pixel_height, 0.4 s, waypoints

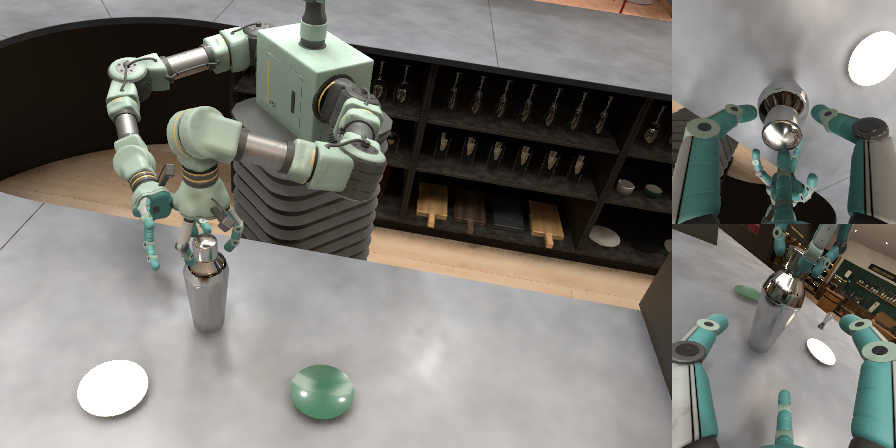R -259 815 933, 51 18 -84, -86 5 -51, 135, tips 0 -76 147, 65 38 147, -65 38 147. L -169 728 826, 0 100 3, -40 2 -91, 70, tips 0 43 147, 37 -22 147, -37 -22 147. Camera 942, 6 62 78, 100 -10 0

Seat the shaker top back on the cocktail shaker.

R170238127500500500501t500500500i500500500m501500500 L205227250500500500505t500502500i502499500m497499500
